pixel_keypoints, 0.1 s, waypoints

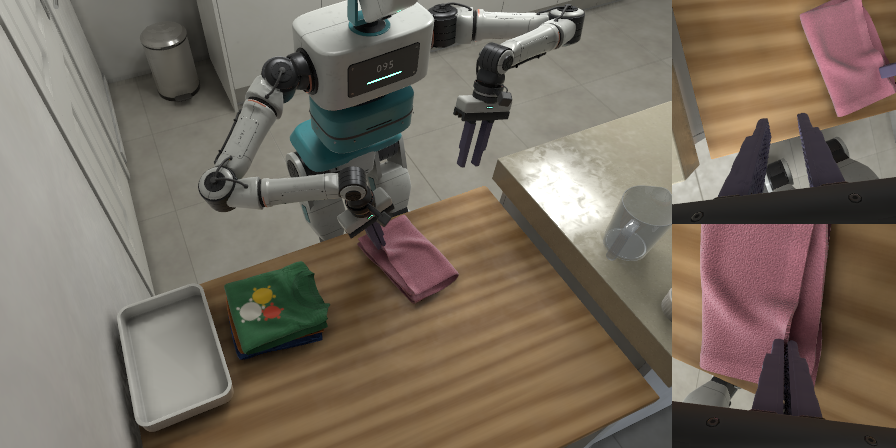R 112 47 1383, 29 52 80, -82 57 -8, 3. L 337 -160 1355, -11 84 54, -93 10 -35, 31. Base. Camera 1952, -2 -63 -78

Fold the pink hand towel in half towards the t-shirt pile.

R520502500541527497537533499 L643338500623406501638404499 B501500500
